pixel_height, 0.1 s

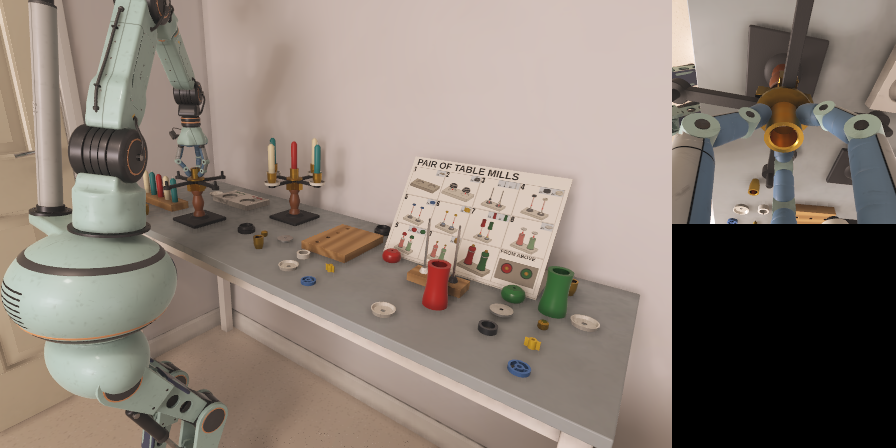R -462 302 1341, 0 100 1, 85 0 52, 25, tips 0 -21 146, 18 10 146, -17 10 146. Base. Camera 475, 1 33 94, 100 -3 0

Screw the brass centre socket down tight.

R195171173500556500485t500507497i490495496m509494496 B500500500
